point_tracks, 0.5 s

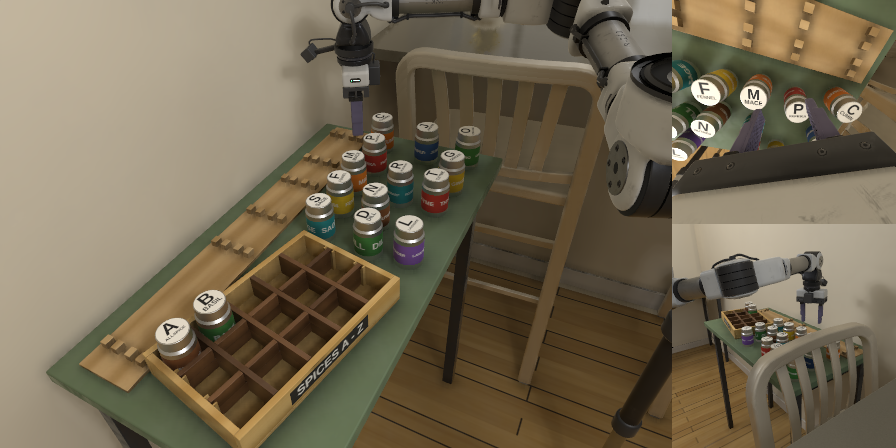R 42 -203 981, 7 77 63, 2 -63 78, 58. Base. Camera 585, -7 -78 -62
0: (353.6, 59.6, 0.906)
1: (356.8, 129.4, 0.951)
2: (356.1, 110.5, 1.011)
base: (0.000, 0.000, 0.000)

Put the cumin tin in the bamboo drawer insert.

0: (377.3, 44.1, 0.982)
1: (379.0, 109.3, 1.027)
2: (377.9, 92.8, 1.088)
